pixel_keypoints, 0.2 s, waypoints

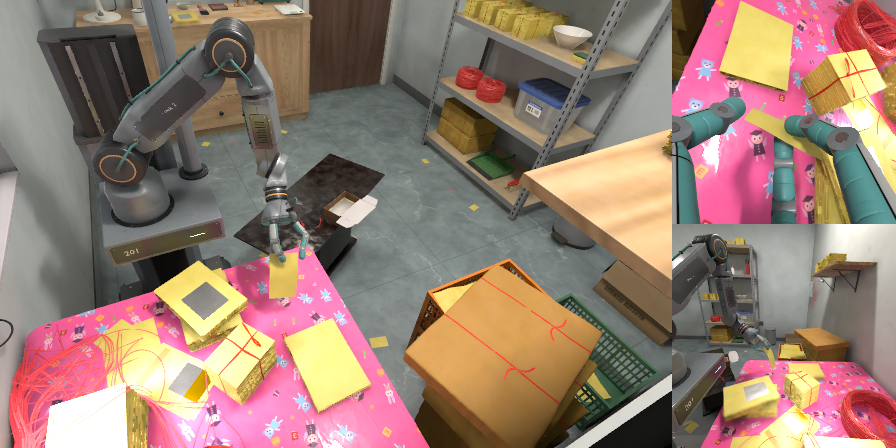R -137 86 1005, 15 98 -13, -97 12 -21, 26, tips 0 -46 147, 8 4 147, -8 4 147. Camera 922, 6 -73 -68

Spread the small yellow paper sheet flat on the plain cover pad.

R450506456468571459453577457i499500499m501500500
